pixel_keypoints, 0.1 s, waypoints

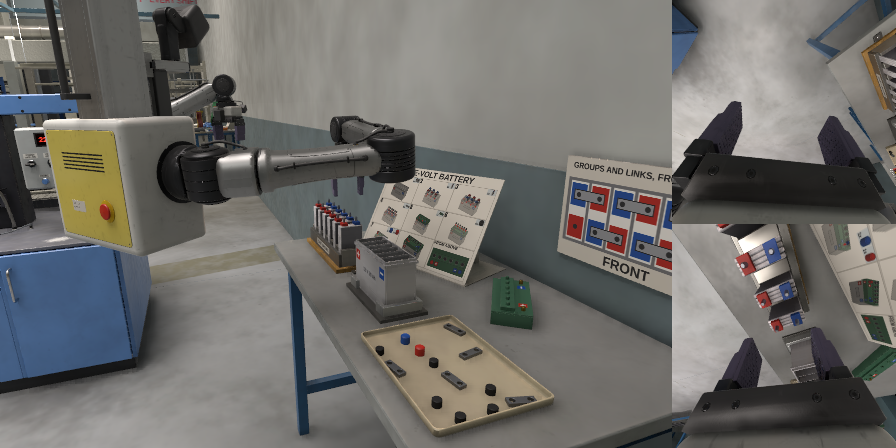R 34 -96 1248, 3 96 27, 99 -7 12, 62. L -378 -309 1536, 3 96 27, 84 12 -52, 94. Base. Camera 477, -3 -96 -27

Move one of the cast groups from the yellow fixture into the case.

R512415499499479493525475504 L390316500 B500500500
